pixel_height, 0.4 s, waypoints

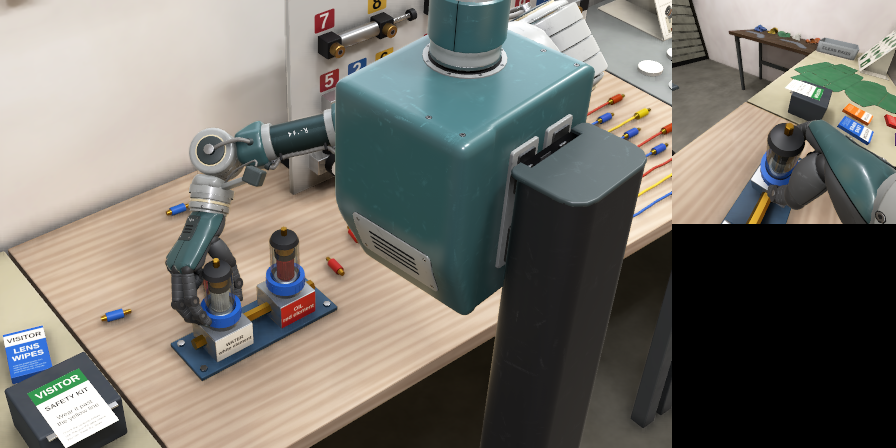R -166 1058 1112, 34 89 -32, -69 0 -72, 51, tips 13 12 124, 24 79 126, 7 78 125, -10 43 56, -22 42 51. Base. Camera 1136, 0 63 78, 100 -1 0

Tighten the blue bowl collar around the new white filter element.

R218305078501498500505t500497500i500503500m500503500r500500500l500500500 B500500500
